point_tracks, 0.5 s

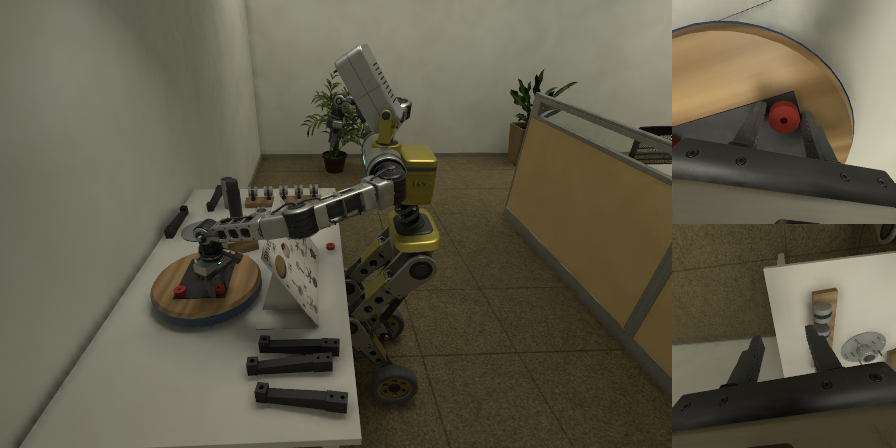R -22 -408 1817, -21 84 49, 16 53 -83, 52. L -370 203 1145, -1 87 50, -46 44 -77, 45. Base. Camera 839, 1 -86 -51
0: (335.7, 117.6, 1.758)
1: (329.4, 138.9, 1.847)
2: (331.6, 143.9, 1.787)
10: (211.4, 256.2, 1.085)
11: (210.1, 293.5, 1.120)
12: (224.6, 281.7, 1.170)
base: (0.000, 0.000, 0.000)

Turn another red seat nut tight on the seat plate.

0: (335.7, 117.6, 1.758)
1: (329.5, 138.9, 1.847)
2: (331.7, 143.8, 1.787)
10: (211.3, 256.3, 1.085)
11: (220.8, 293.3, 1.122)
12: (214.6, 281.9, 1.169)
